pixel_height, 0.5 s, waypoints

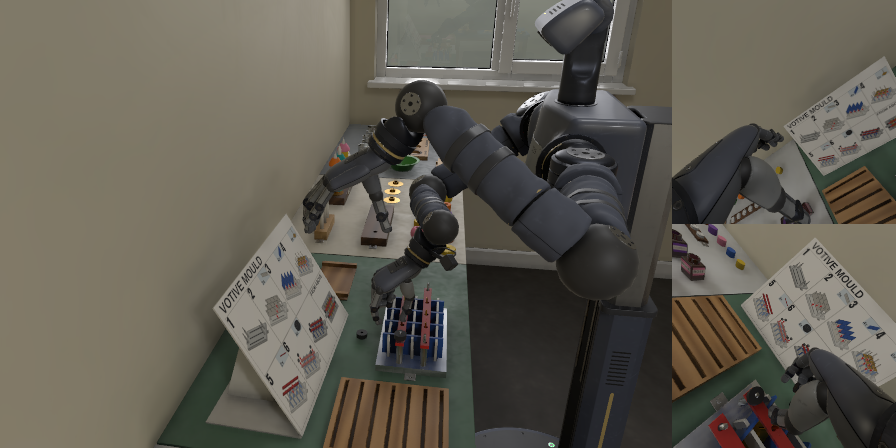R 111 699 1063, 0 100 1, -98 0 -20, 23, tips 15 21 124, 15 73 125, 6 44 73, -10 40 65, -21 40 59. L 18 387 859, 0 100 0, 98 0 -17, 96, tips 15 12 123, 21 -106 124, 4 -106 125, -13 -107 122, -28 -104 102. Base. Camera 813, 0 41 91, 100 1 0

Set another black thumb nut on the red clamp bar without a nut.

R363316065499436500499t500500500m500500501r500500500l500500501 L348222426500500500500 B500500500
